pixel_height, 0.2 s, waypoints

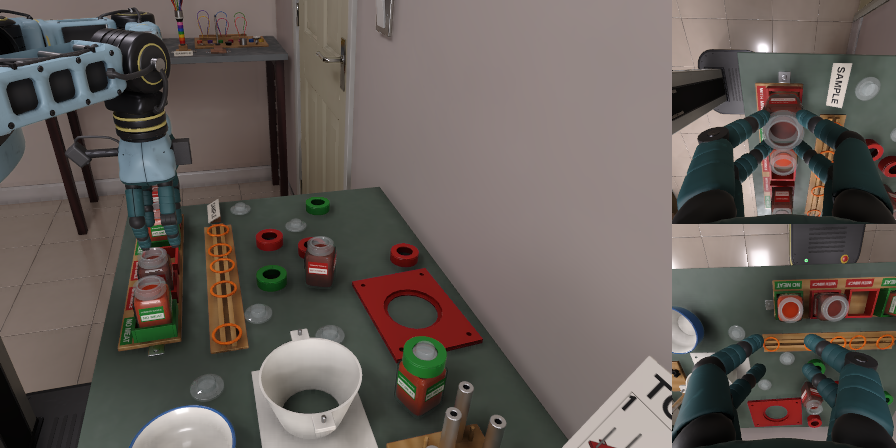R -233 349 577, 0 100 0, -23 0 97, 41, tips 19 -29 131, 19 29 131, -19 29 131, -19 -29 131. L -349 418 894, 0 100 0, 97 0 26, 25, tips 20 19 131, 19 -22 131, -19 -19 131, -19 18 131. Base. Camera 538, 1 51 86, 100 -2 0

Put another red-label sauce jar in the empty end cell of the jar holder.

Ri500500500m500500500r500500500 L157176116500503499485t499485494i501525489m501523490r501479491 B500500500
